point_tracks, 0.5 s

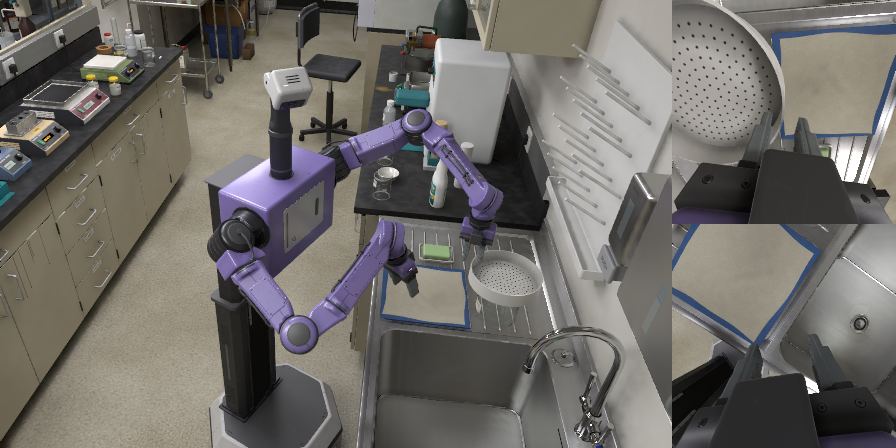R 195 173 1593, 28 68 68, 60 43 -68, 59. L 407 99 1689, -4 81 58, -93 -24 27, 30. Base. Camera 1233, 4 -81 -58
0: (395.5, 257.4, 1.511)
1: (395.0, 277.5, 1.619)
2: (414.1, 291.7, 1.566)
10: (478.8, 223.6, 1.619)
11: (462.9, 254.1, 1.696)
12: (479.7, 258.4, 1.682)
base: (0.000, 0.000, 0.000)

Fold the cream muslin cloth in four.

0: (417.9, 262.6, 1.582)
1: (405.7, 288.4, 1.673)
2: (428.3, 294.9, 1.648)
10: (448.0, 207.8, 1.712)
11: (432.7, 238.0, 1.785)
12: (451.3, 240.6, 1.778)
